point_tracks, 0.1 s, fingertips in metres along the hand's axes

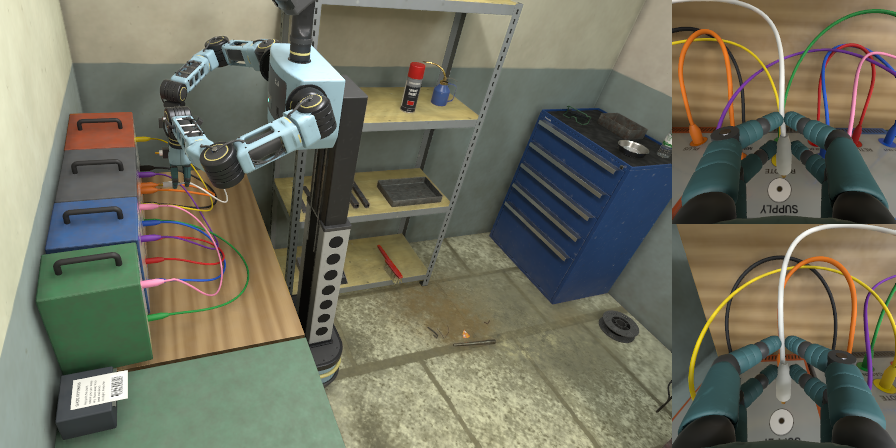R -567 -259 1651, -15 80 58, 32 60 -74, 2, tips 19 -10 129, 19 8 129, -19 12 131, -19 -13 131. L -498 -133 1487, -16 80 58, 34 59 -73, 0, tips 19 7 130, 19 -8 128, -19 -14 131, -19 14 131. Base. Camera 1916, 13 -79 -60
0: (174.1, 118.9, 1.582)
1: (175.5, 148.8, 1.659)
2: (175.9, 151.7, 1.643)
3 thumb: (0.019, -0.010, 0.129)
4 index: (0.019, 0.008, 0.129)
5 middle: (-0.019, 0.012, 0.131)
6 ring: (-0.019, -0.013, 0.131)
10: (178.4, 147.9, 1.418)
11: (180.0, 183.1, 1.480)
12: (179.4, 179.8, 1.494)
13 thumb: (0.019, 0.007, 0.130)
14 index: (0.019, -0.008, 0.128)
15 middle: (-0.019, -0.014, 0.131)
16 ring: (-0.019, 0.014, 0.131)
base: (0.000, 0.000, 0.000)

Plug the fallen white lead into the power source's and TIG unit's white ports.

0: (166.3, 120.5, 1.586)
1: (167.5, 150.4, 1.663)
2: (168.0, 153.1, 1.648)
3 thumb: (0.019, 0.015, 0.114)
4 index: (0.019, -0.027, 0.101)
5 middle: (-0.019, -0.029, 0.100)
6 ring: (-0.019, 0.027, 0.101)
10: (170.8, 152.0, 1.425)
11: (172.2, 186.7, 1.487)
12: (171.7, 183.3, 1.502)
13 thumb: (0.019, -0.018, 0.113)
14 index: (0.019, 0.026, 0.103)
15 middle: (-0.019, 0.026, 0.102)
16 ring: (-0.019, -0.027, 0.102)
